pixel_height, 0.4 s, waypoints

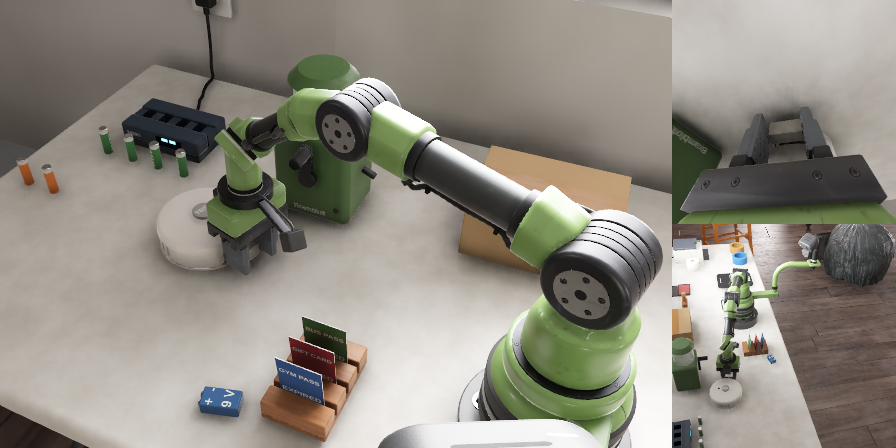R -111 652 680, -1 100 1, -64 0 -76, 39. Camera 681, 0 66 75, 100 -1 0

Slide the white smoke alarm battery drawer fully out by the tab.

R274267027499500499490
